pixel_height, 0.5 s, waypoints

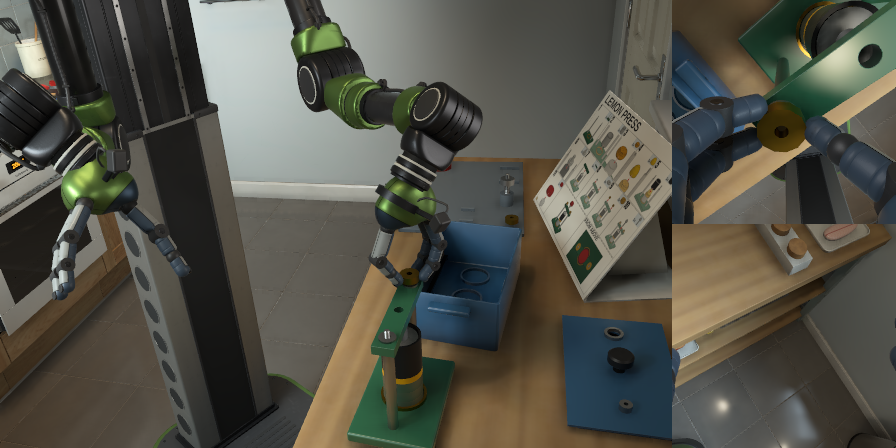R -287 374 620, 29 71 -64, -68 -32 -66, 126, tips 0 -75 146, 12 74 147, -12 74 147. L 61 505 774, 0 100 0, -89 0 -46, 22, tips 0 21 144, 12 -18 145, -12 -19 146. Base. Camera 707, -4 47 88, 100 9 0

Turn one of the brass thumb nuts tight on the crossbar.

R124272333500500500500i500500500m500500500 L409272202499375500499t500498500i500502500m500502500 B500500500
